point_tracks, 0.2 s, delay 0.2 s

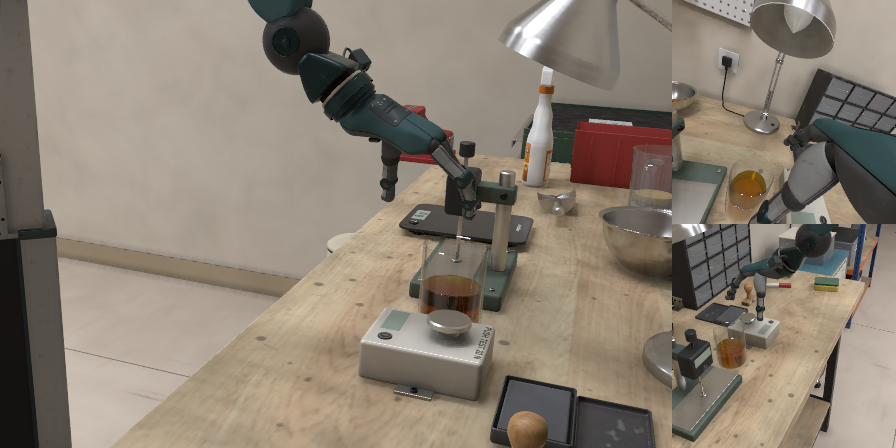R 108 -31 852, 28 82 50, 76 13 -64, 96, tips 15 -12 123, 21 105 125, 4 106 125. Camera 1285, 4 -96 -29
0: (403.0, 105.2, 0.792)
1: (387.5, 191.9, 0.889)
2: (470.0, 202.3, 0.815)
3: (0.015, -0.012, 0.123)
4: (0.021, 0.105, 0.125)
5: (0.004, 0.106, 0.125)

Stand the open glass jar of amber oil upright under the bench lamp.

0: (366.0, 73.6, 0.792)
1: (353.3, 163.6, 0.889)
2: (432.8, 172.5, 0.815)
4: (0.021, 0.106, 0.125)
5: (0.005, 0.106, 0.125)
